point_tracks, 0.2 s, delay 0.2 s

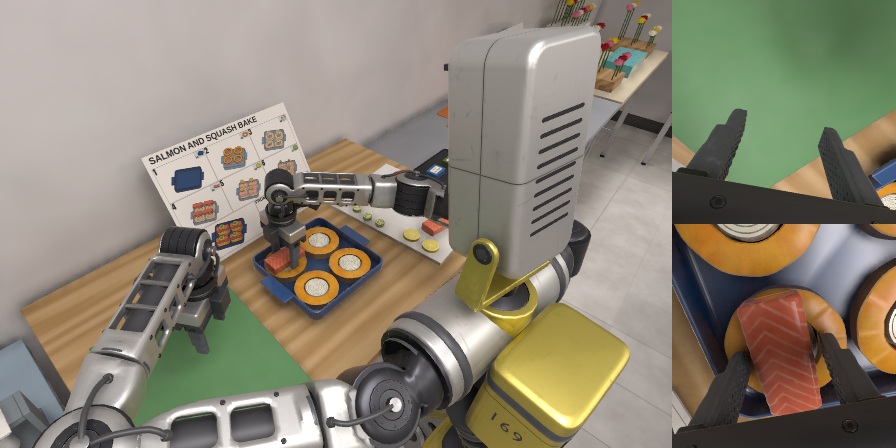R -125 78 991, -2 75 66, 71 48 -52, 60. L -227 193 735, -3 76 65, 18 -64 75, 62. Base. Camera 755, 3 -76 -65
0: (280.9, 217.8, 0.912)
1: (273.8, 246.8, 1.012)
2: (294.8, 263.7, 0.970)
10: (196.9, 286.2, 0.656)
11: (218.7, 311.2, 0.765)
12: (200.2, 349.0, 0.704)
base: (0.000, 0.000, 0.000)

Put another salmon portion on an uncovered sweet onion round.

0: (288.7, 199.1, 0.905)
1: (280.7, 230.2, 1.005)
2: (302.2, 246.4, 0.963)
